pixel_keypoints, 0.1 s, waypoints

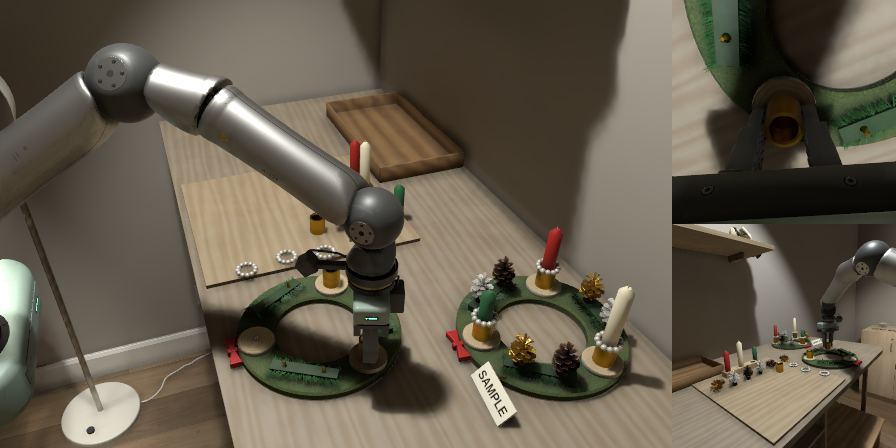R 49 176 864, 1 82 57, 4 -57 82, 29. Camera 1572, -1 -82 -57

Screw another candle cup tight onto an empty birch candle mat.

R534586503532687517532672489
